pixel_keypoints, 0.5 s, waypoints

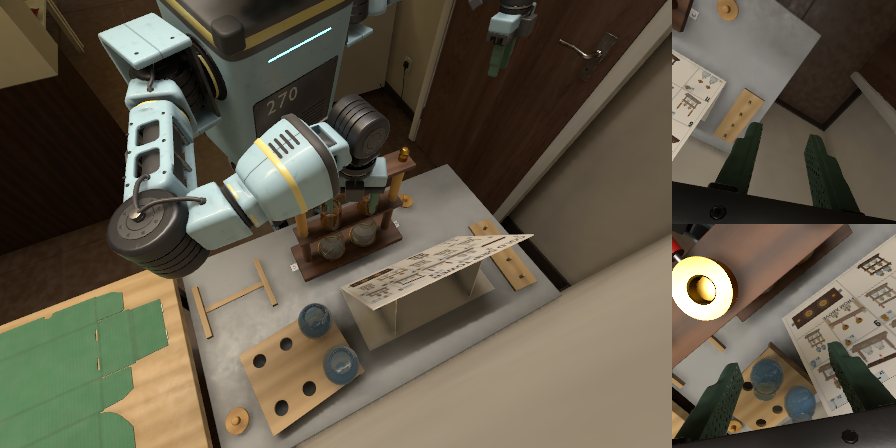R 31 -37 633, -1 51 86, 100 0 1, 74. L 398 -385 752, 13 62 78, 70 -61 37, 38. Base. Camera 1604, 0 -52 -86

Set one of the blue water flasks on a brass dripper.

R483559583464601558505583581 L676180500 B500500500
